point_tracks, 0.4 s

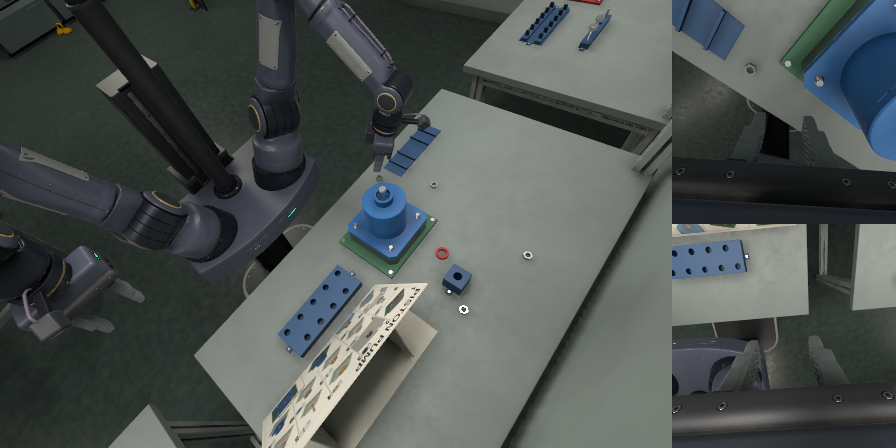R -345 138 527, 20 50 84, -65 71 -27, 50. L 113 -171 891, -4 49 87, -12 87 -49, 38. Base. Camera 1649, -19 -50 -84
0: (49.9, 282.8, 0.426)
1: (137.1, 292.2, 0.537)
2: (100.8, 326.5, 0.518)
10: (384.3, 126.9, 0.787)
11: (376.2, 168.1, 0.877)
12: (377.3, 151.7, 0.905)
base: (0.000, 0.000, 0.000)

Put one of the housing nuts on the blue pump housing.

0: (50.3, 282.8, 0.426)
1: (137.3, 292.2, 0.537)
2: (101.0, 326.6, 0.517)
10: (388.0, 134.2, 0.881)
11: (377.5, 171.1, 0.969)
12: (376.8, 156.3, 0.998)
